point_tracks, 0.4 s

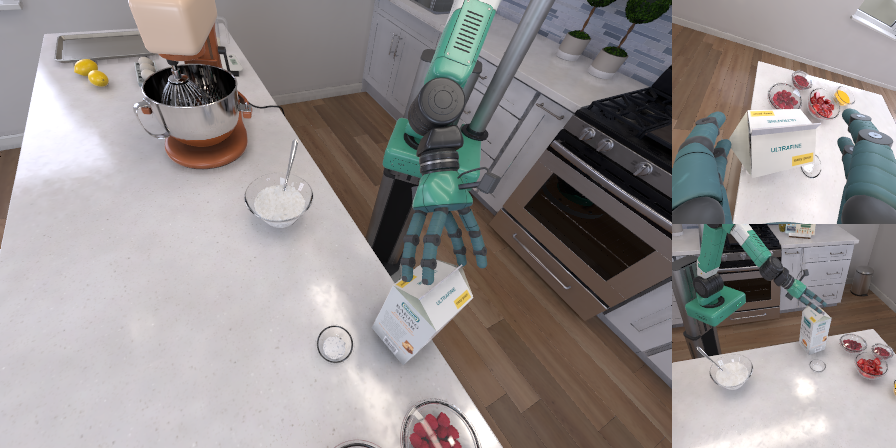R 177 68 482, 8 100 1, -80 7 -60, 126, tips 18 -74 147, 18 74 147, -18 74 147, -18 -74 147. Camera 652, 9 -63 -77
0: (440.0, 190.4, 0.481)
1: (470.1, 258.8, 0.526)
2: (416.5, 273.1, 0.439)
3: (0.018, -0.074, 0.147)
4: (0.018, 0.074, 0.147)
5: (-0.018, 0.074, 0.147)
6: (-0.018, -0.074, 0.147)

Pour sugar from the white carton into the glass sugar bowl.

0: (413.2, 171.3, 0.502)
1: (445.9, 237.2, 0.548)
2: (390.1, 249.5, 0.462)
